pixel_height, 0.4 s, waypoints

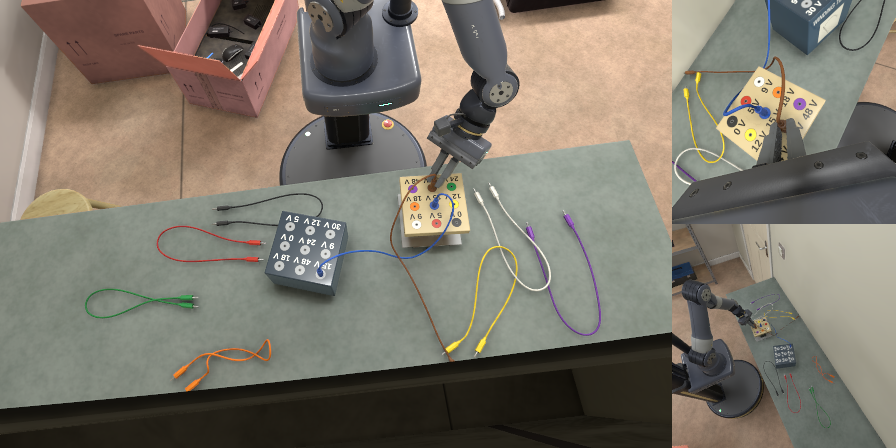R 150 842 421, -38 82 -43, -75 0 66, 10. Base. Camera 968, -7 93 36, 100 8 0

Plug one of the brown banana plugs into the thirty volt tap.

R434181111500500500490 B500500500
